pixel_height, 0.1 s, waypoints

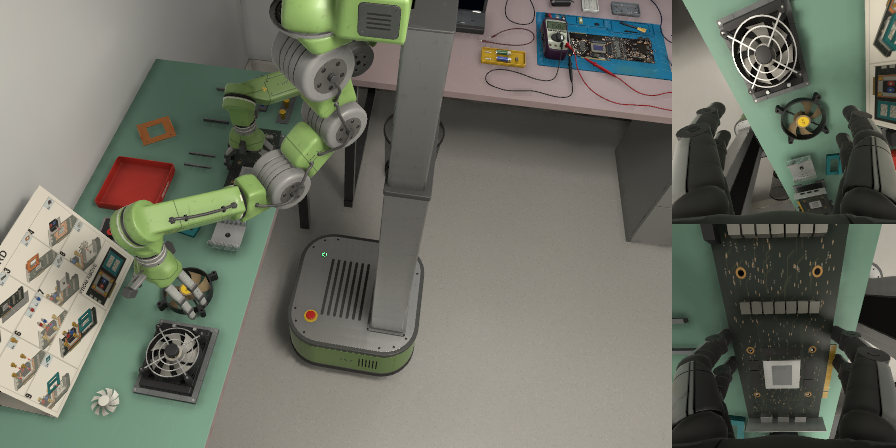R -240 1264 1105, 0 100 3, 99 0 -17, 106, tips 18 -64 148, 18 58 149, -18 65 147, -18 -64 147. L -361 1119 613, 0 100 0, -86 0 51, 126, tips 18 74 147, 18 -74 147, -18 -74 147, -18 74 147. Base. Camera 1295, 0 82 58, 100 0 0

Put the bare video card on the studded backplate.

R252164024499501500485t500511502i500487501m500475503r500524503 L169291175500501500500 B500500500
